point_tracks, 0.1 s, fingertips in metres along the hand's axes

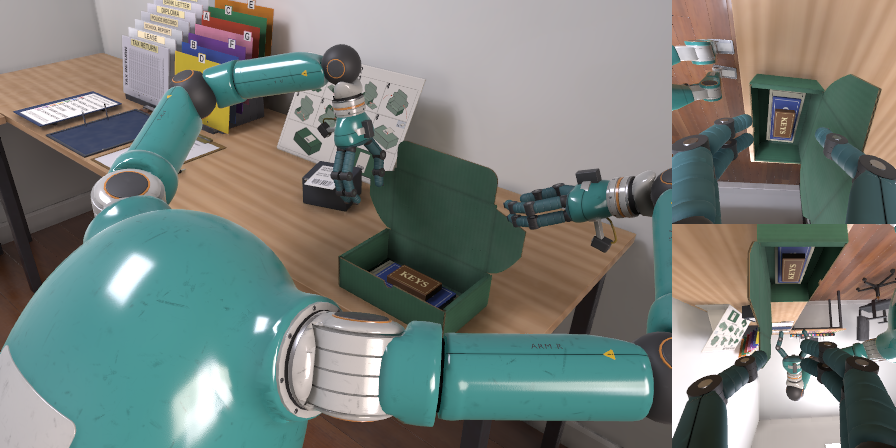R 304 -31 977, -70 4 72, -64 40 -65, 36, tips 0 -27 146, 12 26 146, -12 26 146. L 56 -70 1152, 20 91 36, 65 -40 65, 69, tips 0 43 145, 12 -43 147, -12 -42 147. Base. Camera 1487, 0 -86 -51
0: (594.8, 198.4, 0.890)
1: (528.3, 197.4, 0.995)
2: (513.2, 210.4, 0.958)
3 thumb: (0.000, -0.027, 0.146)
4 index: (0.012, 0.026, 0.146)
5 middle: (-0.012, 0.026, 0.146)
10: (352.3, 126.2, 1.109)
11: (377.8, 178.5, 1.181)
12: (349.5, 195.0, 1.123)
13 thumb: (0.000, 0.043, 0.145)
14 index: (0.012, -0.043, 0.147)
15 middle: (-0.012, -0.042, 0.147)
base: (0.000, 0.000, 0.000)

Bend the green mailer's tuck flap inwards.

0: (598.5, 190.8, 0.904)
1: (534.2, 182.6, 1.009)
2: (517.6, 195.2, 0.975)
4 index: (0.012, 0.025, 0.147)
5 middle: (-0.012, 0.026, 0.147)
10: (336.9, 106.3, 1.141)
11: (366.8, 158.1, 1.206)
12: (339.1, 173.4, 1.148)
13 thumb: (0.000, 0.044, 0.145)
14 index: (0.012, -0.042, 0.147)
